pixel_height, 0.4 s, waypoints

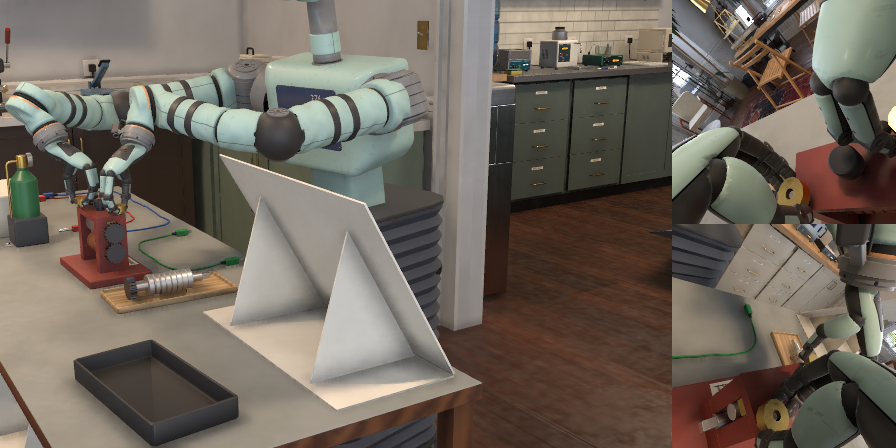R -494 358 1592, -1 100 0, 90 1 -43, 23, tips 12 21 104, 18 57 105, 3 55 104. L -407 357 1531, -1 100 1, 37 -1 93, 23, tips 13 -21 104, 17 -57 105, 4 -56 104. Base. Camera 496, 0 25 97, 100 0 0

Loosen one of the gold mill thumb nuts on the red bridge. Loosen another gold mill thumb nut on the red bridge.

R081198137500599500508t500496500i500504500m500505500 L117205138500600500506t499503500i500497500m500497500 B501500500
